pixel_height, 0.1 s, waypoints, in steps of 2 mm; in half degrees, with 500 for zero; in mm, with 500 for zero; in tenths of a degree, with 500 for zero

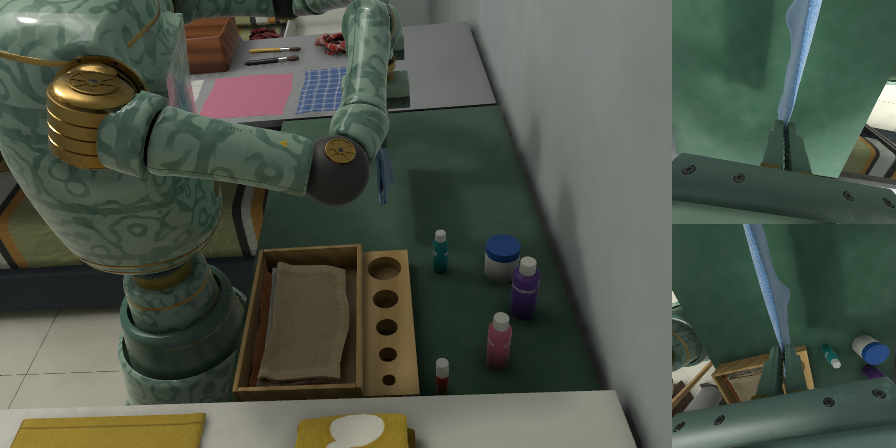R 18 568 927, 0 100 0, 100 0 -5, 6. L 26 574 1127, -1 100 0, -100 -1 6, 4. Base. Camera 1537, -7 63 78, 99 10 0

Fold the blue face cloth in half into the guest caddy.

R378147485500501500502 L376096482500500500497 B499499500
